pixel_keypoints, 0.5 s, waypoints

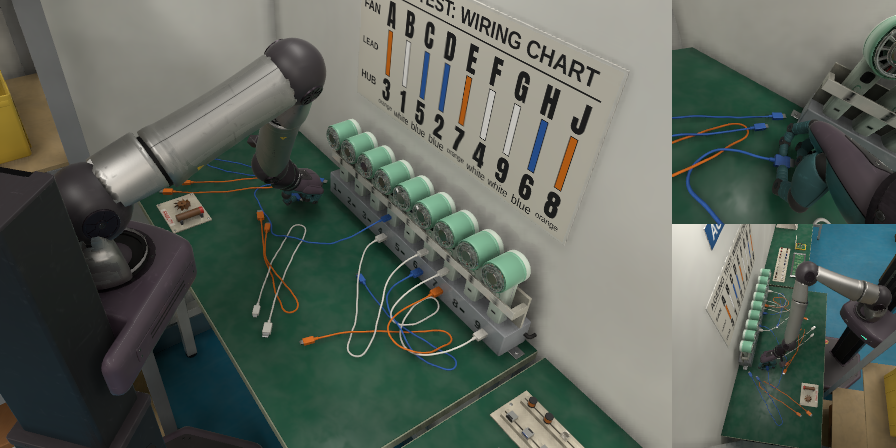R -92 -59 1421, -18 58 80, 80 -39 46, 4, tips 17 33 107, 25 58 109, 6 44 63, -10 41 57, -21 41 51. Base. Camera 901, 1 -75 -66

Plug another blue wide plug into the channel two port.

R463410501451466494454460494t501510494i495490493m500500499r500502499l500501499 B500500500
